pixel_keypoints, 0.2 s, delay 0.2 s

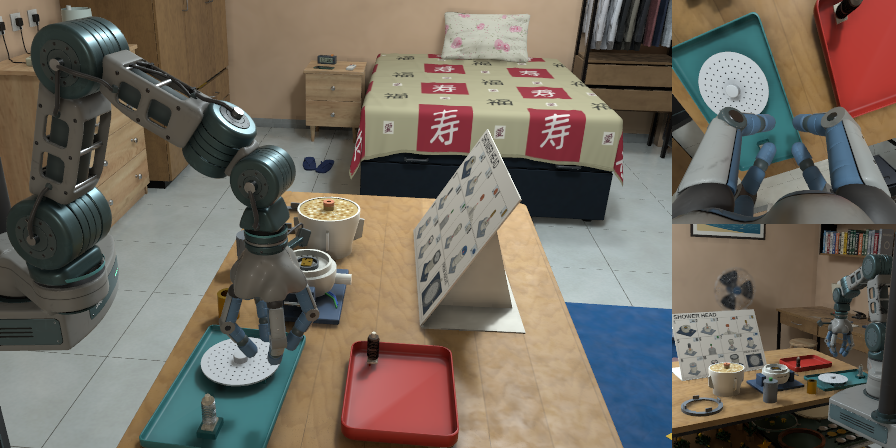R -97 176 966, 0 91 40, 28 39 -88, 38, tips 0 -29 157, 29 0 157, 0 28 157, -29 0 157. Base. Camera 675, 1 -91 -41

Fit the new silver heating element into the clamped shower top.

R374596452386687459372726450t500500500i500500500m500500500r499500500 B500500500
